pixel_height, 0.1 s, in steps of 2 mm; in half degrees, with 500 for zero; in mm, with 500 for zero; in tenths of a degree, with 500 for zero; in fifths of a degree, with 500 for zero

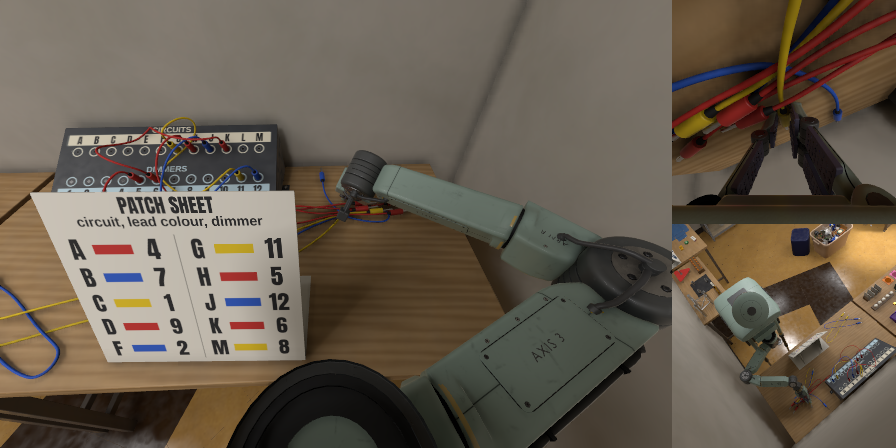R 42 469 549, -4 75 66, -90 -31 30, 15. Base. Head -2 47. Camera 1312, 0 73 68, 100 0 0

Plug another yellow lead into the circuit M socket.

R351190427500500500485 B500500500
